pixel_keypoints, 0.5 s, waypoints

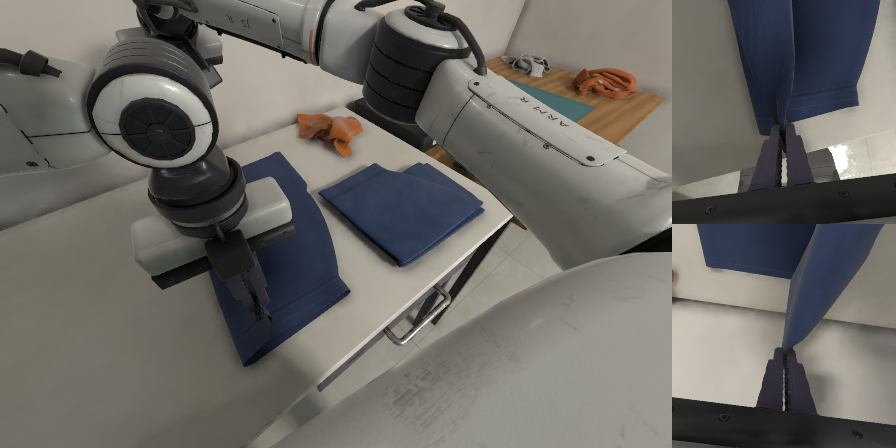R -301 -251 535, -40 10 91, -79 46 -40, 4. L -108 98 360, 0 66 75, 87 -38 33, 7. Base. Head -29 49. Camera 1282, 0 -66 -75

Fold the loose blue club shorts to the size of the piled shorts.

R295247414310307419300311420 L366526419412603446389623435 B500500500 E501500
